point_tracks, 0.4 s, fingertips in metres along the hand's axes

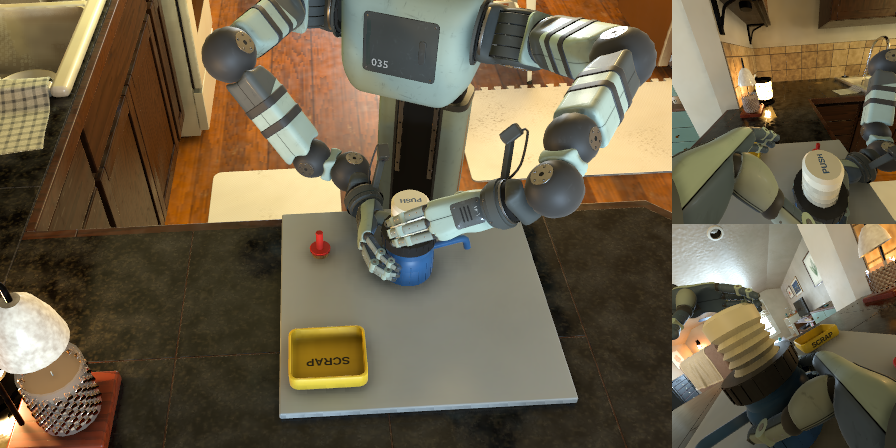R 115 43 1152, 81 49 -30, -57 57 -59, 73, tips 13 -3 105, 18 84 105, 3 82 105, -10 82 102. L 130 -13 1033, -24 7 97, 92 -29 25, 81, tips 13 20 98, 18 -99 99, 3 -99 100, -10 -99 97. Base. Camera 1799, -3 -72 -69
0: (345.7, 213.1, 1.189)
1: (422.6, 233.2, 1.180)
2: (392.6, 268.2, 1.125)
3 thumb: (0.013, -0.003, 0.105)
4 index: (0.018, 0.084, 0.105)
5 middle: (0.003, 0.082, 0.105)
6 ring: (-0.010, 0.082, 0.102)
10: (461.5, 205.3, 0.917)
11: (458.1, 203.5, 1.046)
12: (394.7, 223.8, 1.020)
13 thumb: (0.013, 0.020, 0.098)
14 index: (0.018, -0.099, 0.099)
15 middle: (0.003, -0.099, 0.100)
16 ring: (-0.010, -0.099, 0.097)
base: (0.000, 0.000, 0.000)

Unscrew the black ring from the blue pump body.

0: (345.9, 213.3, 1.189)
1: (420.6, 235.9, 1.176)
2: (395.4, 265.7, 1.130)
3 thumb: (0.012, 0.026, 0.105)
4 index: (0.017, 0.070, 0.107)
5 middle: (0.004, 0.068, 0.104)
6 ring: (-0.010, 0.074, 0.103)
10: (442.0, 216.7, 0.946)
11: (453.0, 214.9, 1.071)
12: (386.7, 226.9, 1.059)
16 ring: (-0.011, -0.099, 0.097)
